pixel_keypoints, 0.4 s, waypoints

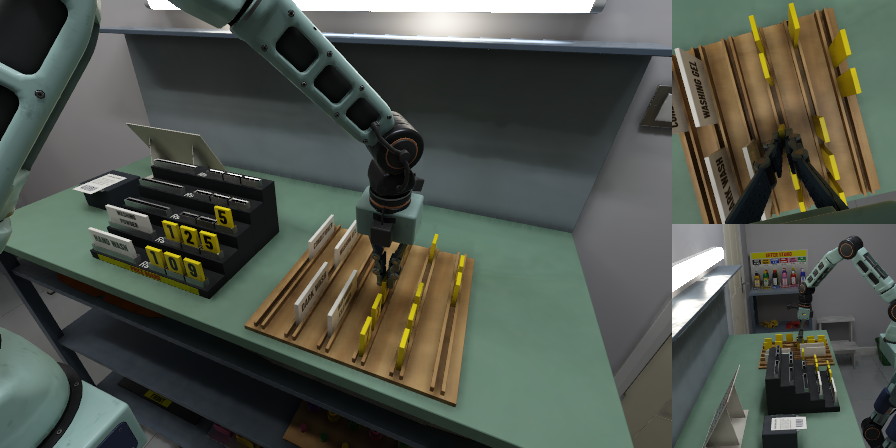R 97 99 646, 7 75 66, 92 20 -33, 7. Base. Camera 505, 1 -85 -53

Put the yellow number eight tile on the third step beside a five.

R524424473523504473532510470 B500500500
